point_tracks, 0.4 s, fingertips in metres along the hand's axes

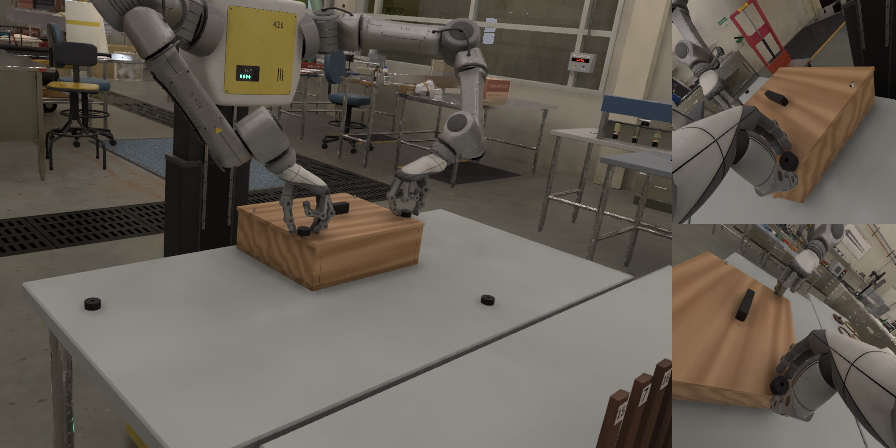R -68 5 1308, -8 95 30, 93 -4 37, 34, tips 14 26 134, 26 76 135, 6 76 135, -11 43 71. L 174 -36 1521, -12 95 30, 93 0 38, 35, tips 14 -25 134, 26 -76 136, 7 -76 135, -11 -44 71. Base. Camera 529, 10 -95 -30
0: (306.9, 170.2, 1.272)
1: (290.9, 225.9, 1.298)
2: (315.3, 224.9, 1.318)
3 thumb: (0.014, 0.026, 0.134)
4 index: (0.026, 0.076, 0.135)
5 middle: (0.006, 0.076, 0.135)
6 ring: (-0.011, 0.043, 0.071)
10: (413.1, 160.9, 1.485)
11: (415.3, 208.5, 1.532)
12: (395.5, 208.3, 1.511)
13 thumb: (0.014, -0.025, 0.134)
14 index: (0.026, -0.076, 0.136)
15 middle: (0.007, -0.076, 0.135)
16 ring: (-0.011, -0.044, 0.071)
base: (0.000, 0.000, 0.000)

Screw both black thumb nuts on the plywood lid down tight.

0: (307.9, 171.1, 1.268)
1: (298.9, 229.8, 1.282)
2: (307.5, 222.2, 1.332)
3 thumb: (0.015, 0.025, 0.134)
10: (412.0, 160.4, 1.489)
11: (407.0, 206.0, 1.547)
12: (402.9, 210.6, 1.496)
14 index: (0.026, -0.077, 0.136)
16 ring: (-0.011, -0.043, 0.071)
